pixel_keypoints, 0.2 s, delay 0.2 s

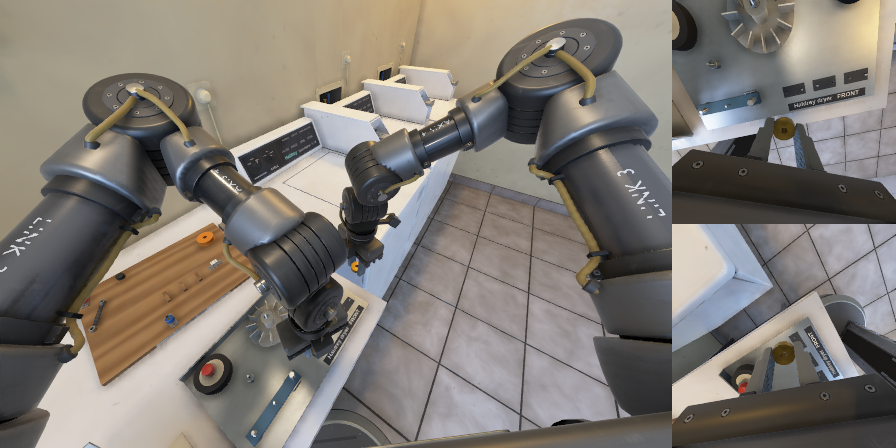R 53 110 581, -1 72 69, 59 56 -58, 27. L -38 241 445, 0 72 69, 87 -34 36, 28. Base. Camera 612, 0 -72 -69

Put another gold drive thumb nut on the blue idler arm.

R522514498514553495523569503 L475642498488671495470688502 B482499585
